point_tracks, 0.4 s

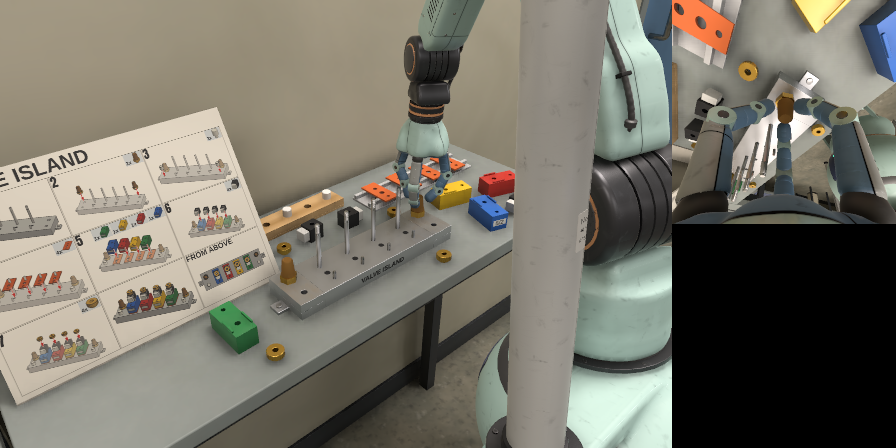R 152 -53 1029, -1 86 50, 65 39 -65, 27, tips 0 -21 146, 19 11 146, -19 11 147. Base. Camera 586, -3 -84 -54
0: (422.8, 133.3, 0.969)
1: (407.5, 190.1, 1.045)
2: (426.4, 199.0, 1.014)
3: (0.000, -0.021, 0.146)
4: (0.019, 0.011, 0.146)
5: (-0.019, 0.011, 0.147)
base: (0.000, 0.000, 0.000)

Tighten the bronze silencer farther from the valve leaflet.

0: (423.2, 127.4, 0.962)
1: (404.5, 188.1, 1.026)
2: (429.9, 190.1, 1.020)
3: (0.000, -0.020, 0.146)
4: (0.018, 0.011, 0.146)
